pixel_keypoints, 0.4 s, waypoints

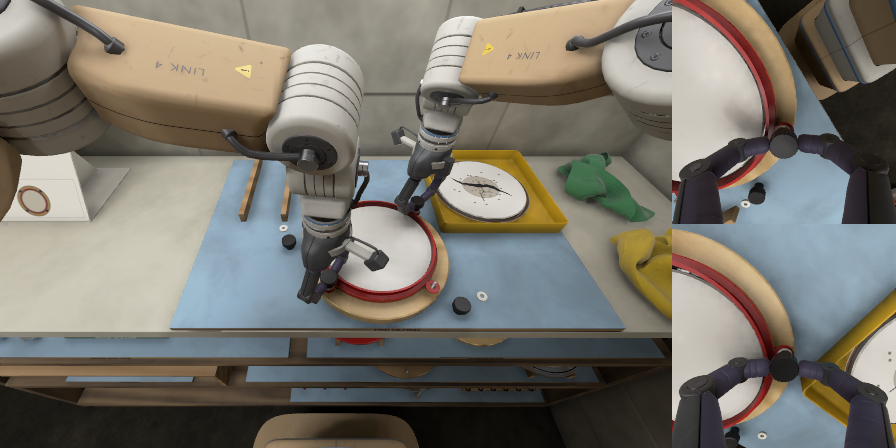R 164 -38 585, 0 66 75, 78 -47 41, 24, tips 0 -21 130, 0 20 131. L -12 94 471, 0 66 76, -53 64 -56, 24, tips 0 20 130, 0 -21 130. Base. Head 0 49. Camera 484, 0 -66 -75

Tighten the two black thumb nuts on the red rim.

R594398500573471513585470487t500505497i500490495 L490516499484589517500579482t500495497i500509497 B500499500 E501500
